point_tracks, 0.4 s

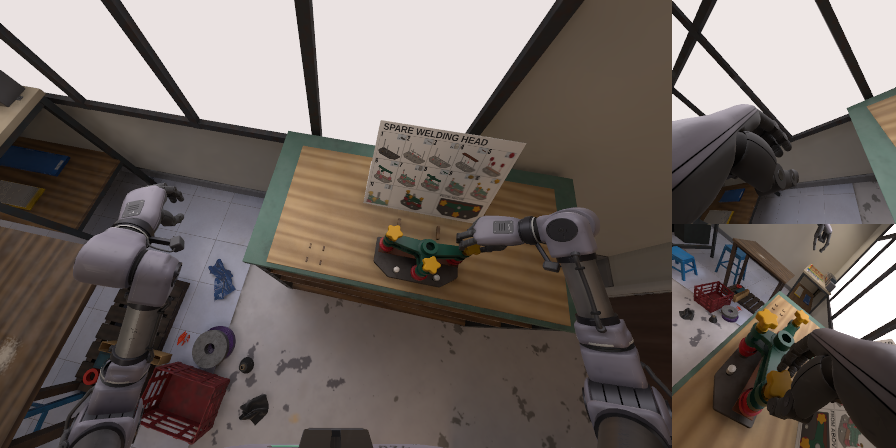R 382 65 697, 0 36 93, -97 -21 8, 38, tips 15 20 125, 23 72 126, 5 73 125, -11 40 66, -27 37 60. L -379 -40 597, -7 3 100, 18 98 -2, 27, tips 15 -26 125, 22 -68 126, 5 -67 125, -11 -40 66, -27 -38 59. Base. Head 0 69. Camera 854, 0 -36 -93
0: (497.6, 232.3, 0.585)
1: (482.1, 248.6, 0.694)
2: (461.1, 244.0, 0.699)
3: (0.015, 0.020, 0.125)
4: (0.023, 0.072, 0.126)
5: (0.005, 0.073, 0.125)
6: (-0.011, 0.040, 0.066)
7: (-0.027, 0.037, 0.060)
10: (141.4, 200.6, 0.477)
11: (178.5, 216.1, 0.596)
12: (175.1, 196.9, 0.597)
13: (0.015, -0.026, 0.125)
14: (0.022, -0.068, 0.126)
15: (0.005, -0.067, 0.125)
16: (-0.011, -0.040, 0.066)
17: (-0.027, -0.038, 0.059)
base: (0.000, 0.000, 0.000)
head: (0.002, 1.198)

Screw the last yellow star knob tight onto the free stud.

0: (497.4, 231.9, 0.587)
1: (476.0, 252.1, 0.692)
2: (467.4, 240.5, 0.704)
3: (0.019, 0.058, 0.110)
4: (0.021, 0.052, 0.120)
5: (0.005, 0.051, 0.117)
6: (-0.011, 0.040, 0.062)
7: (-0.027, 0.037, 0.056)
10: (141.6, 200.8, 0.477)
11: (178.7, 216.4, 0.596)
12: (175.3, 197.0, 0.597)
